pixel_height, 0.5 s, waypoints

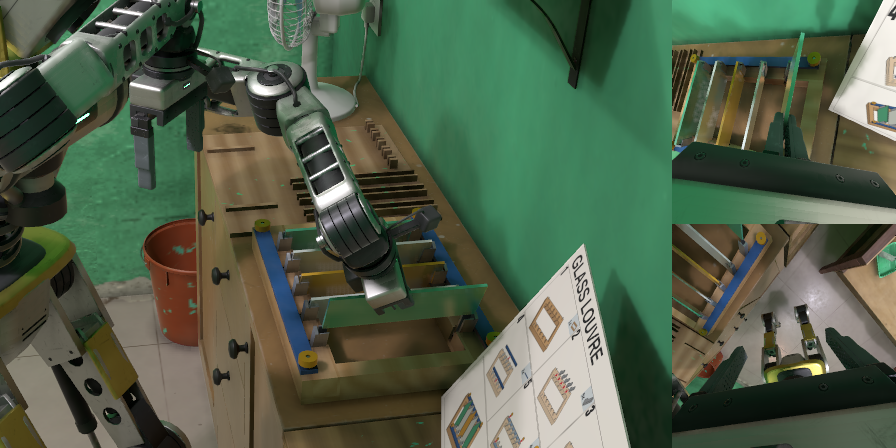R -180 615 1218, 0 100 0, -38 0 -92, 110. L 130 797 1199, 40 79 47, 21 42 -88, 4. Base. Camera 941, 2 50 87, 100 -5 0

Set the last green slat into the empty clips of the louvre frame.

R171159326 L400297139500500500496 B500500500
